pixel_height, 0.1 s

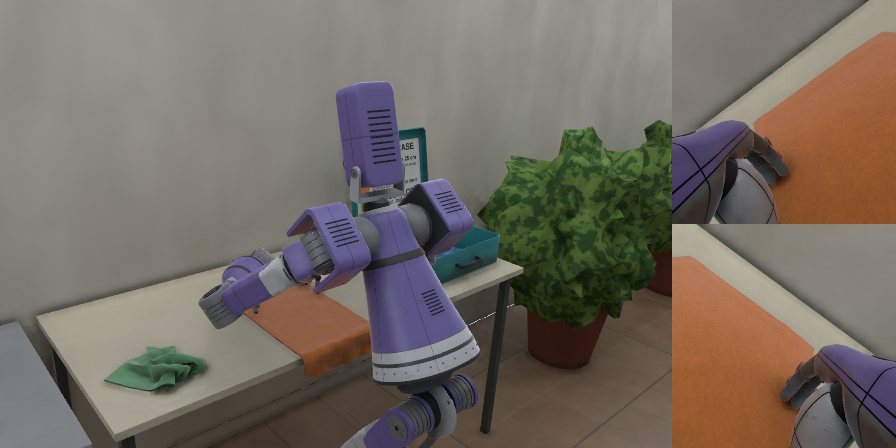R -66 900 1875, -1 100 1, -62 -2 78, 64, tips 15 7 124, 20 86 126, 4 86 125, -12 87 121. L -260 899 1724, -1 100 1, 62 1 -78, 65, tips 15 -7 125, 21 -86 125, 4 -87 125, -13 -87 122. Base. Camera 922, 1 33 94, 100 -3 0

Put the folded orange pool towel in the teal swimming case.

R309286018500500500501t500500500m500499500r500500500 L248305019500500500501t500500499i500501500m500501500r500501500
